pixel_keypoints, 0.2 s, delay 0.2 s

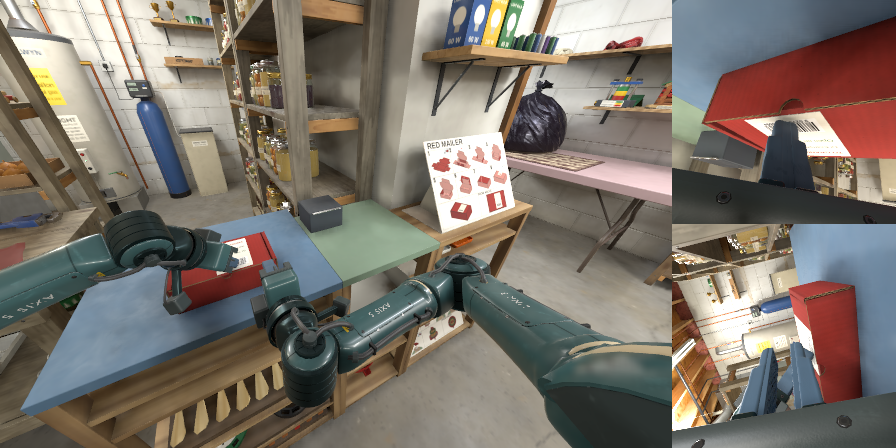R -126 89 426, -46 -34 82, 6 91 41, 14. L -231 85 495, 14 31 94, -98 -11 18, 0. Base. Camera 406, 0 -86 -51

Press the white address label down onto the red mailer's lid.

R451631502432557502435579502 L350524464387544473398545470
